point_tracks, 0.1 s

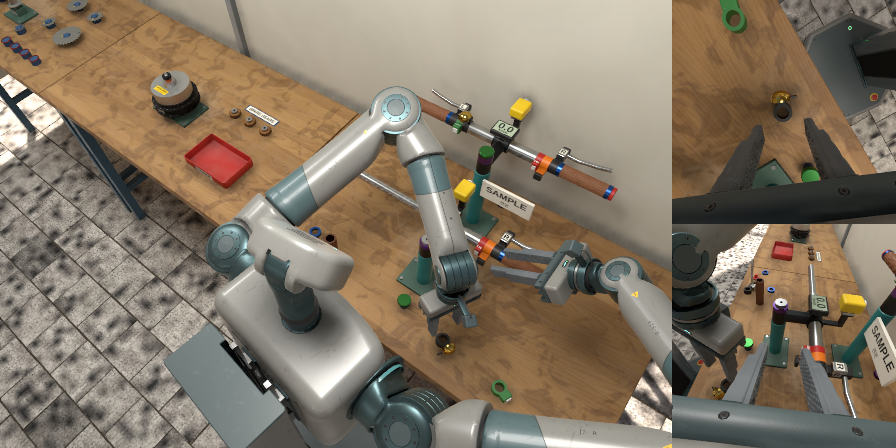R 364 83 1139, -57 -7 82, 64 -66 39, 44. L 256 236 1243, 9 56 82, -90 39 -18, 55. Base. Camera 1279, -9 -57 -82
0: (553.5, 269.5, 1.041)
1: (495.4, 271.8, 1.127)
2: (510.6, 251.5, 1.151)
10: (448.2, 300.6, 1.144)
11: (429.7, 329.9, 1.236)
12: (457.3, 316.3, 1.249)
base: (0.000, 0.000, 0.000)

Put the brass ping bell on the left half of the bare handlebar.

0: (553.4, 269.4, 1.041)
1: (495.3, 271.7, 1.127)
2: (510.5, 251.4, 1.152)
10: (448.1, 309.4, 1.170)
11: (430.3, 337.5, 1.262)
12: (457.4, 324.3, 1.274)
